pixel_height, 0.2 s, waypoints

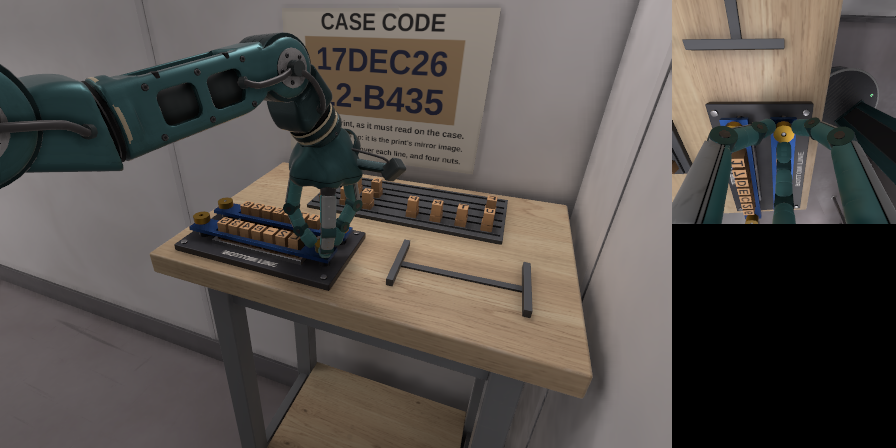R -21 301 482, -4 100 -3, -79 -5 -61, 23, tips 0 -21 153, 17 10 153, -16 9 153. Base. Camera 354, -1 50 87, 100 1 0

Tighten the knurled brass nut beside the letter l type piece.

R323239052500518500483t500508497i492495496m506496496 B500500500
